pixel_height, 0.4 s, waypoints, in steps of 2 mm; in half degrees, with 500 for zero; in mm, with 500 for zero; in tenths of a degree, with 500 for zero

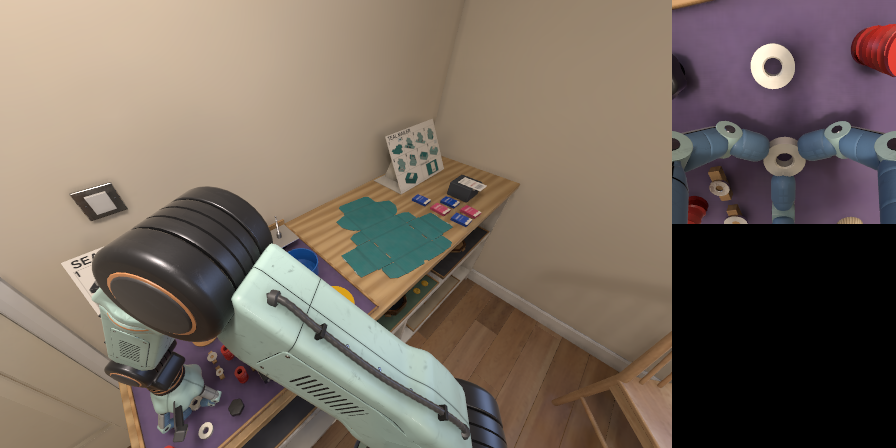R -324 693 183, 0 100 0, -100 0 -1, 24, tips 0 -20 132, 17 10 132, -18 10 132. Base. Camera 1570, 0 64 77, 100 0 0

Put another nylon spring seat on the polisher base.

R217365466500510500485t500504498i493497497m506497497
